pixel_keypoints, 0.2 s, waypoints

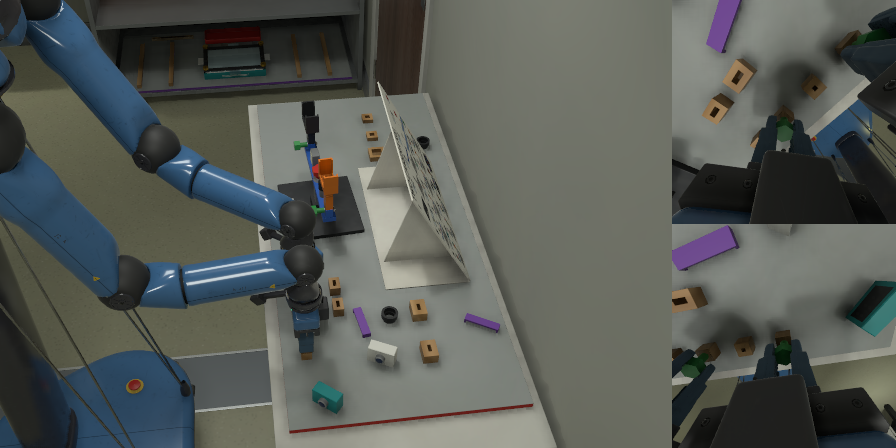R -61 235 1607, -1 72 70, 14 69 -71, 20. L -76 153 1693, 0 72 69, -80 42 -44, 20. Base. Camera 1348, 0 -72 -70

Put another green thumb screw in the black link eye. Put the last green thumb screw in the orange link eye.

R467615499468664497469681502 L462547500458610501469601499 B500500500
